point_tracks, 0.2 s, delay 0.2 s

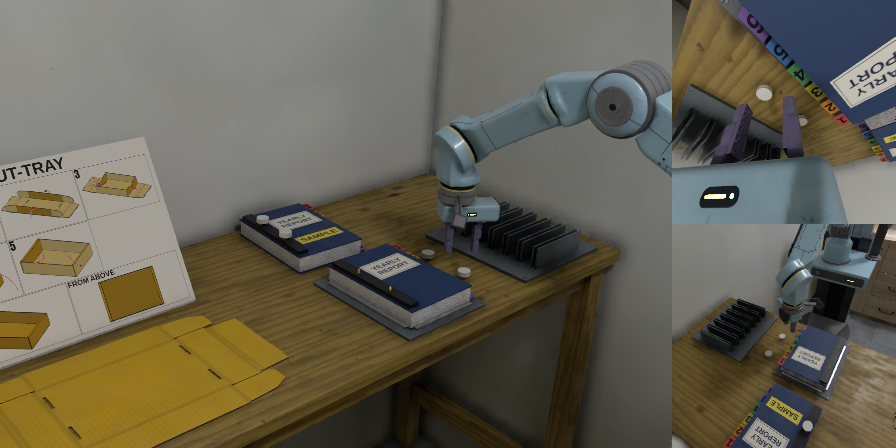R 211 39 1519, -3 92 40, -99 3 -15, 38. Base. Camera 1531, 3 -91 -41
0: (456.6, 183.0, 1.471)
1: (465.8, 243.9, 1.523)
2: (435.2, 244.8, 1.515)
base: (0.000, 0.000, 0.000)

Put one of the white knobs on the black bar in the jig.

0: (459.5, 197.0, 1.502)
1: (468.2, 255.6, 1.556)
2: (438.6, 257.3, 1.546)
base: (0.000, 0.000, 0.001)
